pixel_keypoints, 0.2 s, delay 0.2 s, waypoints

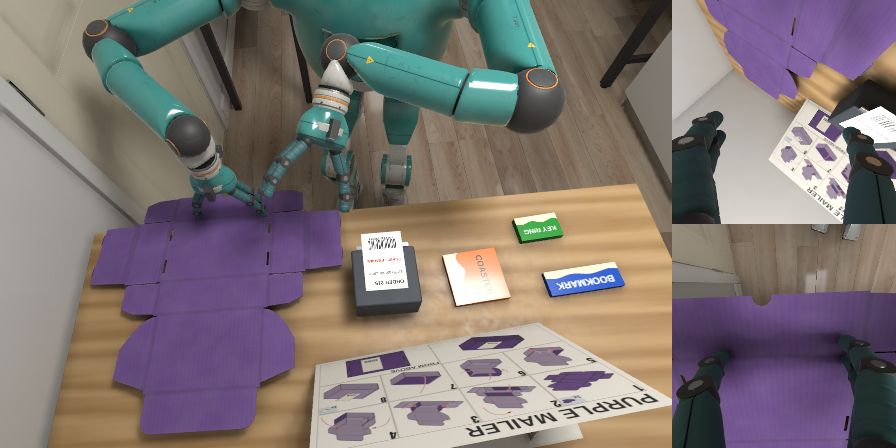R -236 -29 901, 8 52 85, 100 -9 -4, 126, tips 0 -72 147, 12 69 148, -12 74 147. L -48 -47 693, -25 96 13, 86 16 49, 126, tips 0 75 145, 12 -74 147, -12 -74 147. Base. Camera 789, -8 -44 -89

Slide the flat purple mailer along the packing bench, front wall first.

R377420517364474515426464517t500502502i500492503m500500500 L488355500507470500431446500 B500500500
